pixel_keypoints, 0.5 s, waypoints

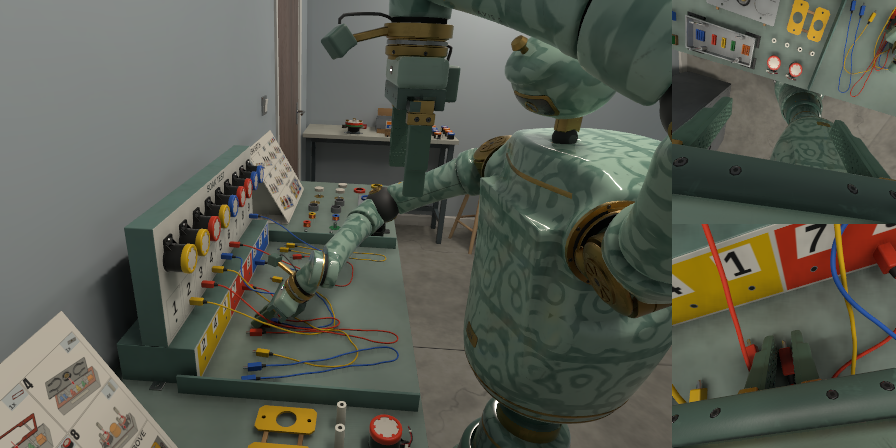R -180 223 1035, -72 60 35, 14 -38 92, 18. L 79 -63 505, -3 92 38, 0 -38 93, 110. Base. Camera 620, 4 -93 -38

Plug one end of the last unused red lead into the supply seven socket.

R458599500421644508424637492 B500500500
